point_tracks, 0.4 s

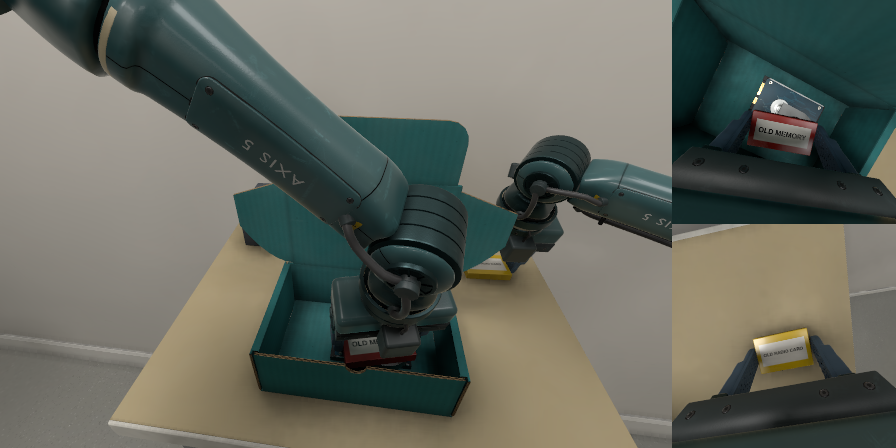R 251 66 526, 2 61 79, 100 3 -5, 72. L 49 137 387, -4 60 80, 99 -7 10, 83. Base. Camera 375, 0 -81 -58
0: (516.8, 217.2, 0.431)
1: (457.5, 261.5, 0.528)
2: (514.0, 263.6, 0.523)
10: (393.4, 293.2, 0.291)
11: (415.9, 330.7, 0.392)
12: (333.3, 339.5, 0.381)
base: (0.000, 0.000, 0.000)

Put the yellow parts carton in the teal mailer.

0: (516.9, 217.2, 0.431)
1: (460.1, 261.6, 0.528)
2: (511.6, 263.6, 0.523)
10: (393.1, 293.0, 0.291)
11: (414.0, 330.8, 0.392)
12: (334.9, 339.3, 0.382)
